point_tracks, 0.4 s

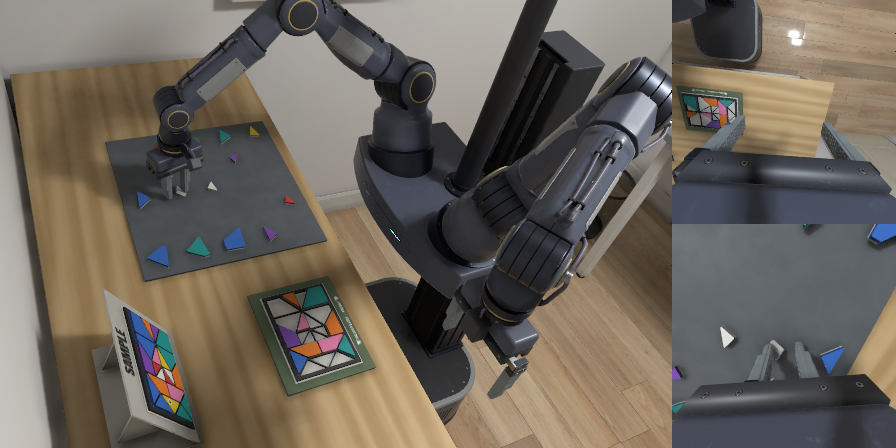R -358 -78 1359, -16 68 72, -73 41 -55, 31. L 200 191 884, -16 68 71, 42 70 -57, 110. Base. Camera 1000, 16 -68 -71
0: (173.8, 147.2, 1.273)
1: (185.1, 184.1, 1.373)
2: (165.3, 192.6, 1.345)
10: (501.5, 306.0, 0.798)
11: (497.8, 392.4, 0.846)
12: (448.4, 318.7, 0.921)
base: (0.000, 0.000, 0.000)

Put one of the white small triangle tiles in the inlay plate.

0: (173.9, 146.8, 1.272)
1: (185.2, 183.8, 1.372)
2: (165.4, 192.3, 1.344)
10: (501.4, 306.1, 0.798)
11: (497.7, 392.4, 0.846)
12: (448.2, 318.7, 0.921)
base: (0.000, 0.000, 0.001)
